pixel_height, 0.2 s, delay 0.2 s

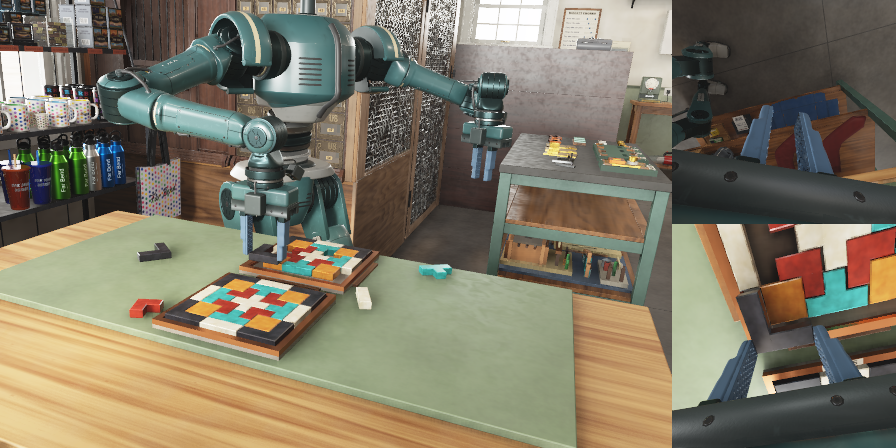R -112 345 956, 1 100 0, 93 -1 -37, 59. L 367 259 1331, 1 100 0, 65 0 -76, 24. Base. Camera 403, 2 29 96, 100 -5 0

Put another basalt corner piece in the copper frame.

R263258041500500500495 L481174144 B500500500
